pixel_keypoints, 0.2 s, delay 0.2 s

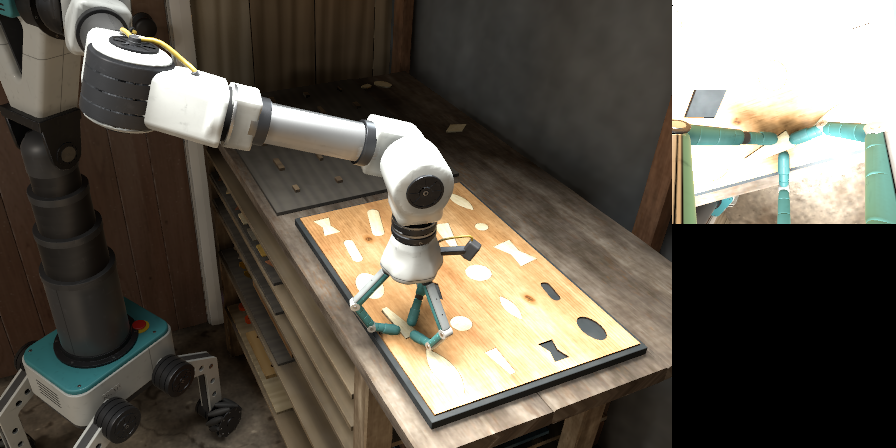R 106 177 1028, 2 81 58, -43 53 -73, 19, tips 0 -16 167, 13 7 167, -14 8 167. Base. Camera 716, 0 -83 -56

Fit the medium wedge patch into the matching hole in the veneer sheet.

R573584501574661502563690499t500498500i502501500m498501500 B500500500
